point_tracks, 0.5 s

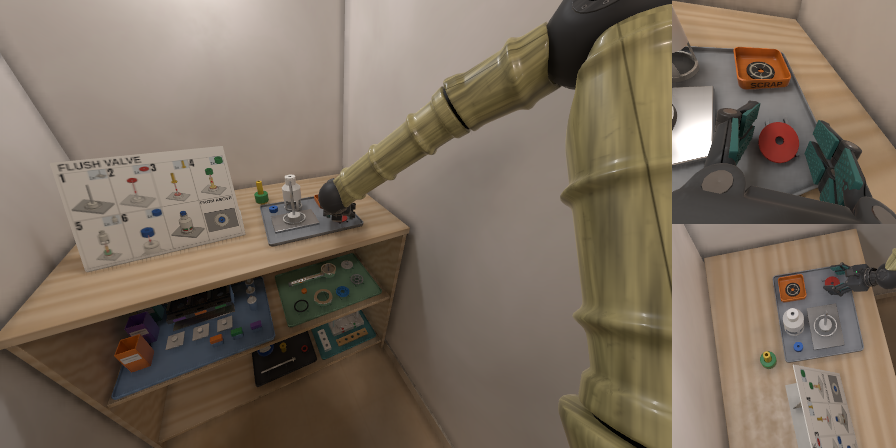R 15 -46 817, 8 10 99, 99 6 -9, 71. Base. Camera 451, 0 -84 -54
0: (336.7, 204.3, 0.698)
1: (326.7, 209.8, 0.821)
2: (351.4, 211.1, 0.813)
base: (0.000, 0.000, 0.000)

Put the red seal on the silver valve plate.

0: (336.7, 205.0, 0.704)
1: (326.8, 210.4, 0.827)
2: (351.3, 211.7, 0.819)
